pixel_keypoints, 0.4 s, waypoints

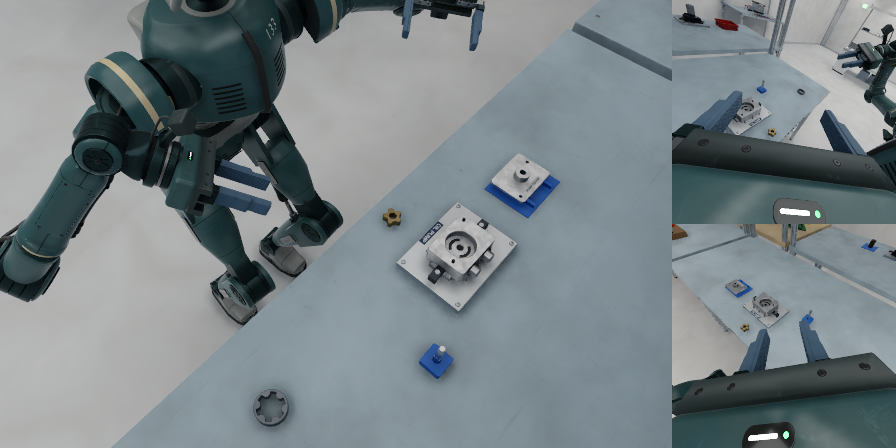R -105 -42 741, 88 27 39, 11 68 -72, 43. L 183 -331 939, -16 92 -35, -98 -18 -1, 110. Base. Camera 928, 1 -54 -84

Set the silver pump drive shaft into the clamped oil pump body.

R435490531505521532502573541 L609144500 B500500500
